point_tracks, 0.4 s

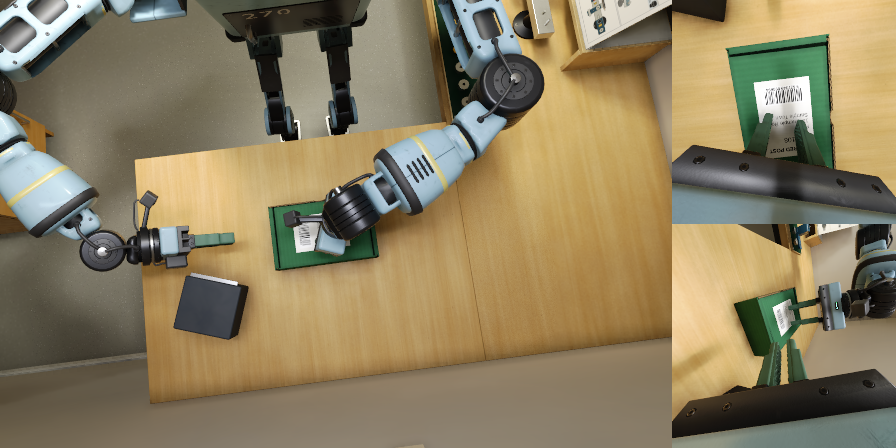R -210 29 810, 90 -7 42, 41 -17 -90, 10. L -27 15 865, -25 16 96, 20 -96 21, 32. Base. Camera 1827, 0 -13 -99
0: (158.9, 244.0, 0.759)
1: (224.8, 239.1, 0.824)
2: (227.5, 236.9, 0.797)
10: (336.8, 220.6, 0.750)
11: (324.6, 218.2, 0.870)
12: (319.4, 242.2, 0.859)
base: (0.000, 0.000, 0.000)

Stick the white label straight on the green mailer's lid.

0: (158.9, 243.5, 0.759)
1: (224.7, 238.7, 0.823)
2: (227.4, 236.5, 0.796)
10: (309.0, 222.9, 0.748)
11: (306.3, 219.9, 0.870)
12: (300.7, 244.0, 0.861)
